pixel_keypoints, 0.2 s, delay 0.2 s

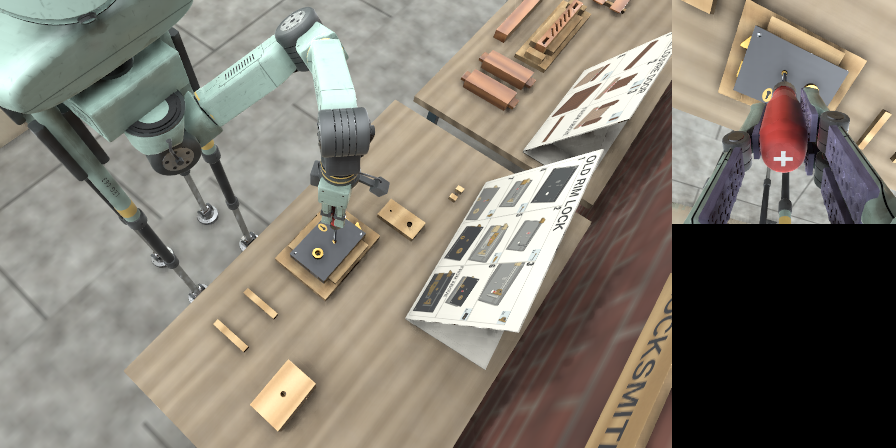R 0 -26 838, -4 43 90, -26 87 -42, 26. Base. Camera 930, 3 -44 -90

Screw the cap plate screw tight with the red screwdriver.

R501435508504479498494484517 B500500500
